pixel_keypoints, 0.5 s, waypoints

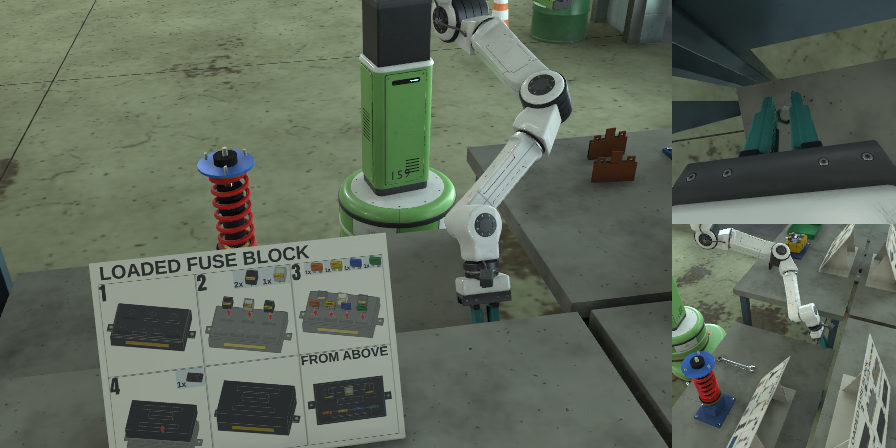R 293 222 1427, 10 99 6, -99 10 -9, 18. Base. Camera 1079, -4 -85 -53

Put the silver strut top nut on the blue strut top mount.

R586463499590556498580555502 B500500500
